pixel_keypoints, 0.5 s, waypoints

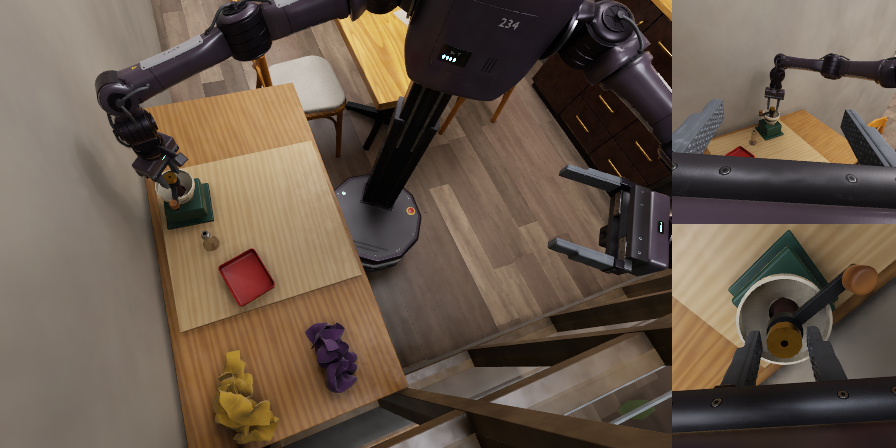R -454 -129 920, -11 40 91, -34 85 -41, 41. L 324 -23 474, -93 -34 11, 36 -87 34, 110. Base. Camera 1852, 11 -39 -91

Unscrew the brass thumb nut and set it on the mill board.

R317389499336424491332433508 L815519501733419501721537501 B500500500
